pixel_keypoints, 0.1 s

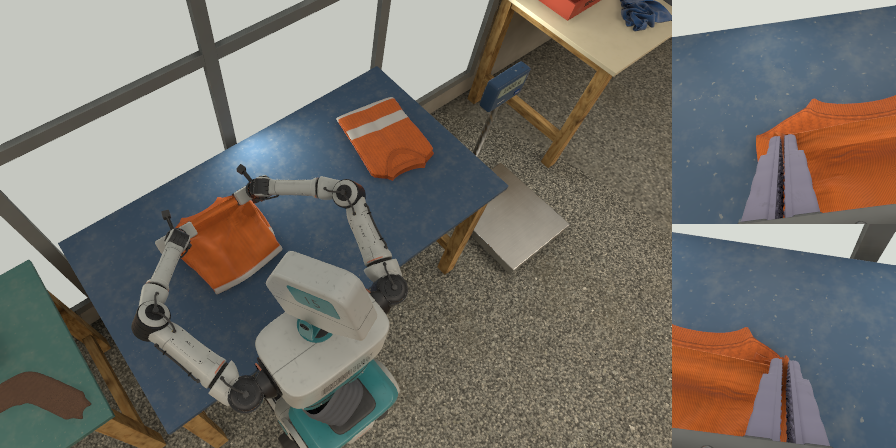R -351 -114 1915, -45 2 89, 75 -53 39, 6. L -565 36 1823, -32 -6 95, 82 -52 25, 3. Base. Camera 1684, 3 -49 -87

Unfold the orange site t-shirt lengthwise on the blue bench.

R418447498402456493409448497 L338521493341512493337515495 B500500500
